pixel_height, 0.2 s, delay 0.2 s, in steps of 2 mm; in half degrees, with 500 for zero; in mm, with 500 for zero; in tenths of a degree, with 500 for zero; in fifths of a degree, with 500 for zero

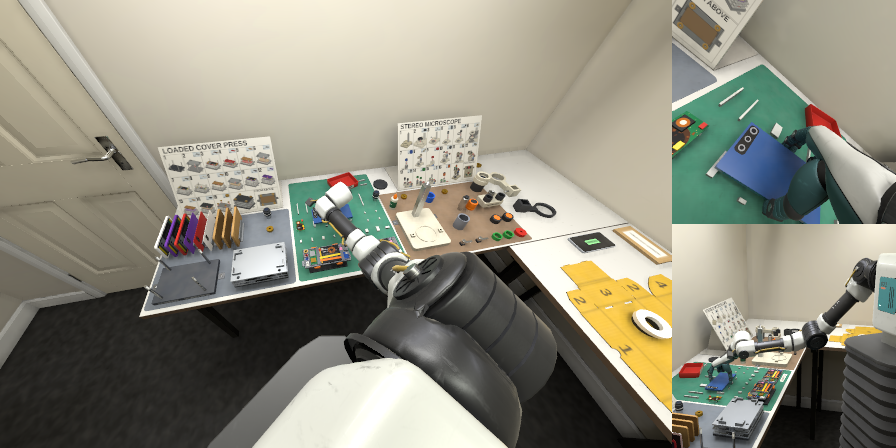R -15 701 665, 4 100 2, -21 -1 98, 75, tips 15 3 125, 23 93 126, 6 93 125, -10 40 61, -21 40 55. Base. Head -47 49. Camera 1504, 0 76 65, 100 -1 0

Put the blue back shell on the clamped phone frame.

R331211406500500500486t501520500i499490501m500489499r500501497l500501498
